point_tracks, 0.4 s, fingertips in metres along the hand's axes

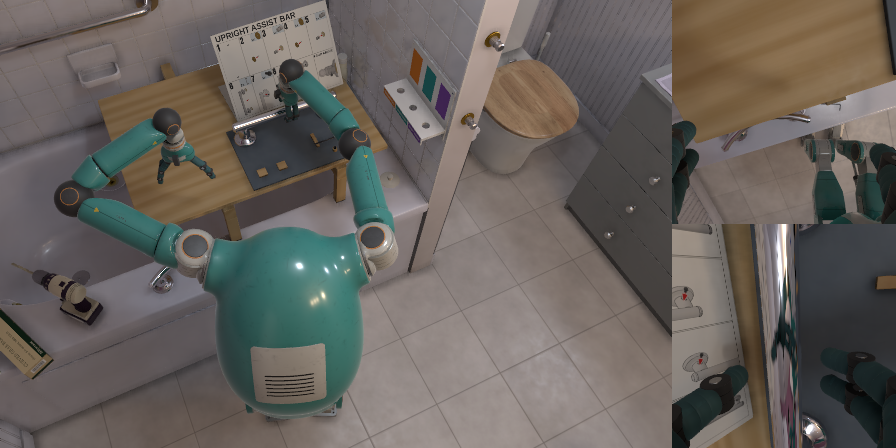R -170 -390 1911, -16 26 95, 40 90 -18, 55, tips 0 -36 145, 12 36 147, -12 36 147. L -440 -141 1671, -1 52 85, 100 -5 5, 126, tips 0 75 145, 12 -74 147, -12 -74 147. Base. Camera 2329, 2 -53 -85
0: (287.2, 89.2, 1.797)
1: (280.2, 97.2, 1.918)
2: (288.8, 116.3, 1.904)
3 thumb: (0.000, -0.036, 0.145)
4 index: (0.012, 0.036, 0.147)
5 middle: (-0.012, 0.036, 0.147)
10: (175.9, 148.9, 1.569)
11: (210.2, 173.8, 1.675)
12: (159.9, 176.0, 1.668)
13 thumb: (0.000, 0.075, 0.145)
14 index: (0.012, -0.074, 0.147)
15 middle: (-0.012, -0.074, 0.147)
base: (0.000, 0.000, 0.000)

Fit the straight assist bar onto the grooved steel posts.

0: (286.9, 92.1, 1.815)
1: (279.9, 99.6, 1.936)
2: (288.4, 118.7, 1.922)
3 thumb: (0.000, -0.037, 0.145)
4 index: (0.012, 0.035, 0.147)
10: (176.0, 148.9, 1.569)
11: (210.2, 173.8, 1.675)
12: (159.9, 176.0, 1.668)
